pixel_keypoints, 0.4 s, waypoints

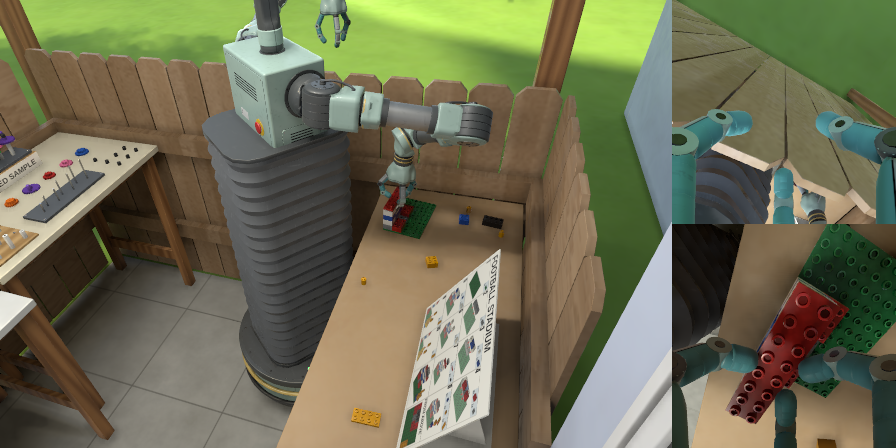R 204 -80 1533, -3 76 65, 90 31 -32, 32, tips 0 -30 133, 16 12 131, -18 12 132. L -4 -644 1621, 4 77 64, 74 -45 49, 60, tips 0 38 146, 33 -19 147, -33 -19 147. Base. Camera 1014, -5 -77 -64

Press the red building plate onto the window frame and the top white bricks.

R564418501551459502568468500t500495507i505502500m496502500 L496170500505221499490228502t500499500i500500499m500500500 B500501500
